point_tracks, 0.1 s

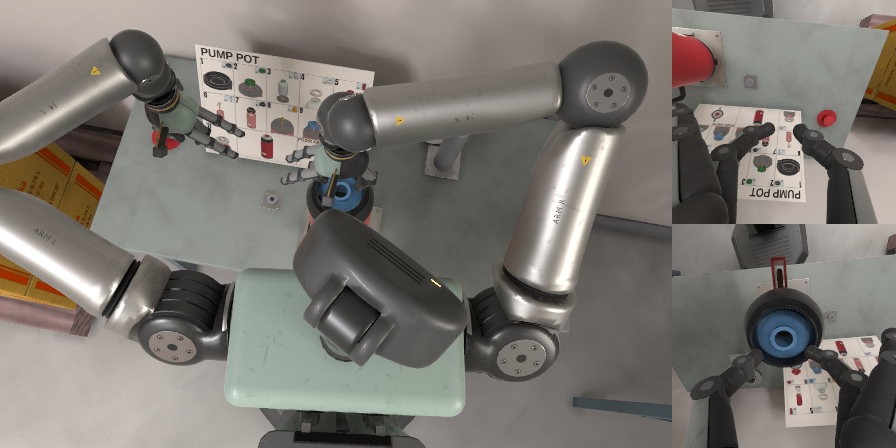R 9 -81 933, -1 30 95, -98 -18 5, 49, tips 0 -34 145, 23 102 129, 0 32 147, -23 103 129. L -296 -173 987, 1 28 96, -98 -17 6, 20, tips 0 20 145, 23 -100 131, 0 -18 146, -23 -103 129. Base. Camera 1225, 0 -30 -95
0: (341.0, 152.6, 0.818)
1: (357.7, 183.7, 0.931)
2: (322.2, 177.2, 0.934)
3: (0.000, -0.034, 0.145)
4: (0.023, 0.102, 0.129)
5: (0.000, 0.032, 0.147)
6: (-0.023, 0.103, 0.129)
10: (167.9, 106.4, 0.872)
11: (178.0, 135.3, 0.989)
12: (197.4, 138.6, 0.986)
13: (0.000, 0.020, 0.145)
14: (0.023, -0.100, 0.131)
15: (0.000, -0.018, 0.146)
16: (-0.023, -0.103, 0.129)
base: (0.000, 0.000, 0.000)

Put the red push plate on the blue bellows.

0: (341.0, 152.7, 0.818)
1: (357.8, 183.9, 0.930)
2: (322.1, 177.3, 0.934)
3: (0.000, -0.035, 0.145)
5: (0.000, 0.032, 0.146)
10: (168.1, 106.4, 0.872)
11: (175.5, 135.0, 0.989)
12: (200.0, 139.0, 0.986)
13: (0.000, 0.028, 0.148)
14: (0.023, -0.099, 0.131)
15: (0.000, -0.026, 0.149)
16: (-0.023, -0.099, 0.133)
